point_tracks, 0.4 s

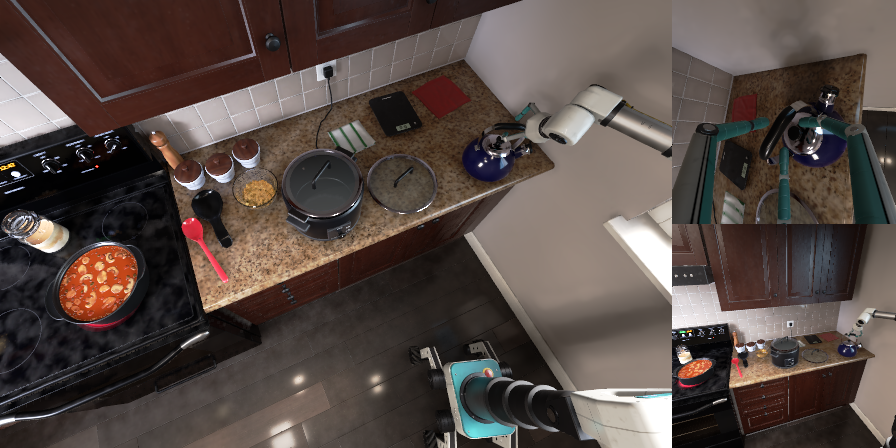R 605 -319 1089, 9 -26 96, -3 96 26, 52, tips 0 -33 199, 28 16 199, -28 16 199. Base. Camera 1099, -2 -42 -91
0: (533.1, 127.1, 0.974)
1: (517.2, 116.7, 1.080)
2: (513.5, 139.0, 1.099)
3: (0.000, -0.033, 0.199)
4: (0.028, 0.016, 0.199)
5: (-0.028, 0.016, 0.199)
base: (0.000, 0.000, 0.000)

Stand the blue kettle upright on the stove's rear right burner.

0: (526.4, 126.3, 1.014)
1: (511.4, 117.4, 1.120)
2: (508.2, 136.5, 1.137)
3: (0.000, -0.028, 0.199)
4: (0.024, 0.013, 0.199)
5: (-0.024, 0.013, 0.199)
